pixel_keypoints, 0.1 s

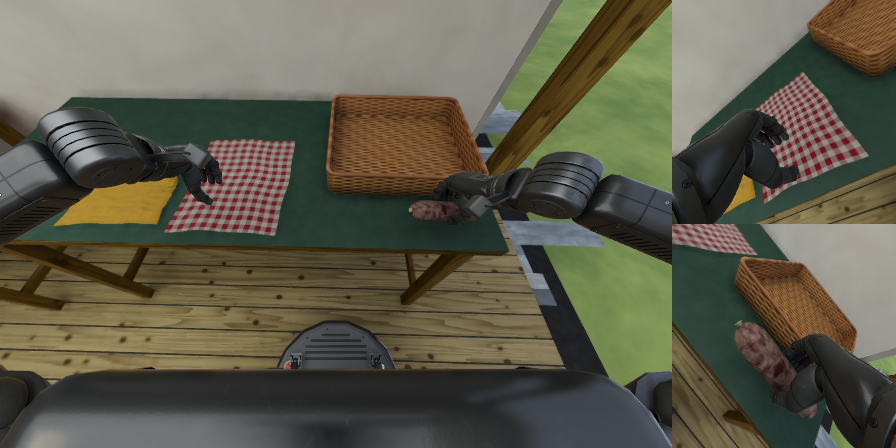R 256 -30 522, 0 52 85, -32 -81 50, 38, tips 16 20 124, 21 73 125, 4 74 125, -13 74 121, -28 70 109. L -272 -77 489, 0 52 85, 0 85 -52, 43, tips 15 -18 125, 21 -76 125, 4 -76 125, -12 -77 122, -27 -79 109. Base. Head 0 54. Camera 1332, 0 -52 -85

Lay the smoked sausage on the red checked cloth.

R635423491614489499603467486t499520495i501489497m500493498r501497500l500500500 L343379500371461504379432497t500500499i500499500m500500501l500500500
